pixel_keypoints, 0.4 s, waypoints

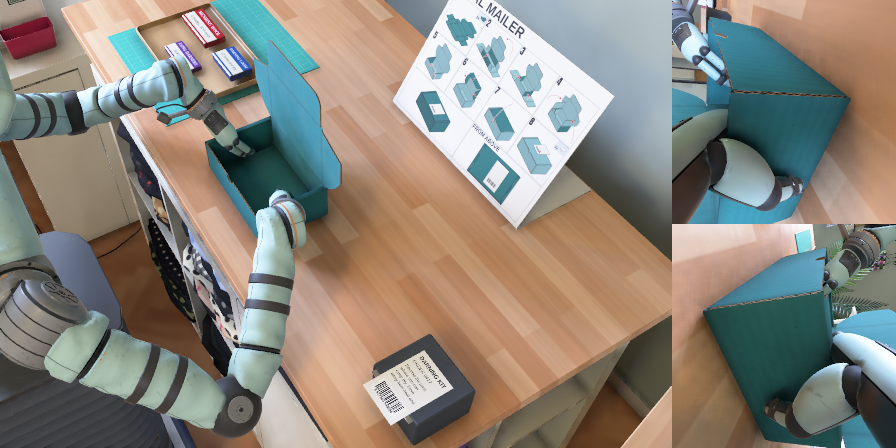R -70 -15 1399, 42 25 87, -47 -76 45, 4, tips 12 32 102, 17 48 103, 4 50 104. L -188 -154 1525, 43 29 86, -56 -66 50, 3, tips 11 -32 104, 16 -48 104, 3 -49 105. Base. Camera 1108, 0 -63 -78

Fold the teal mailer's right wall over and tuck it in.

R427459514464498508460489507t503510497i501496499m500496498 L373354501406384499410392501t506469483i501518491m501511495 B500501500
